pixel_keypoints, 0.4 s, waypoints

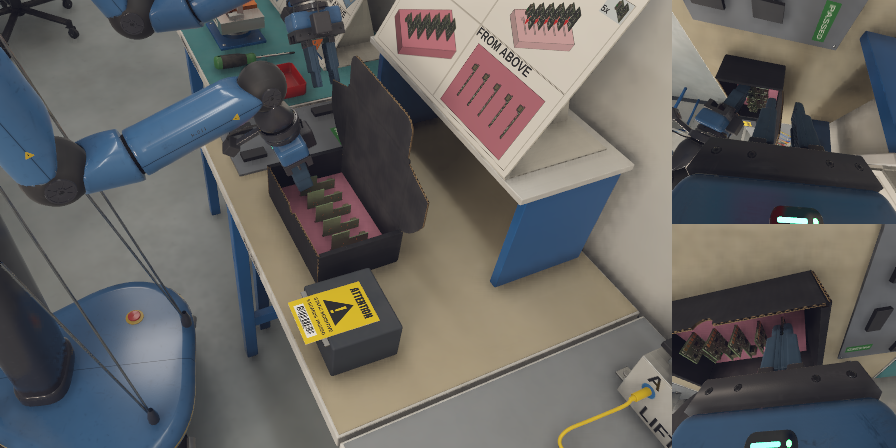R -60 -78 1084, 23 59 78, -40 -67 63, 3. L -19 -270 1119, 20 95 24, 91 -27 30, 24. Base. Camera 794, 4 -69 -72

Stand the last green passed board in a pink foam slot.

R446367503468440504464431501 L475184500 B500500500
